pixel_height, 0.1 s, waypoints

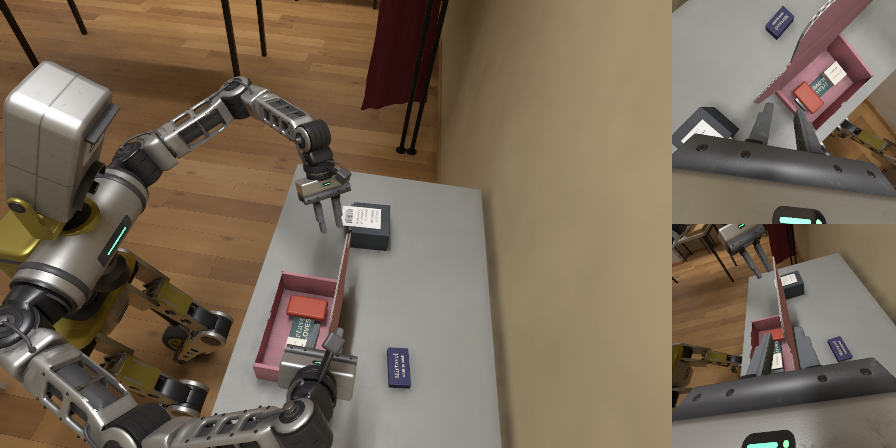R 8 666 307, 14 50 85, 99 0 -17, 30. L 13 728 605, 20 88 -43, -90 0 -44, 30. Base. Camera 977, 3 77 64, 100 -3 0

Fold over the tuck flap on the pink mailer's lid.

R326334312500501500500 L343218257500536499500 B500500500
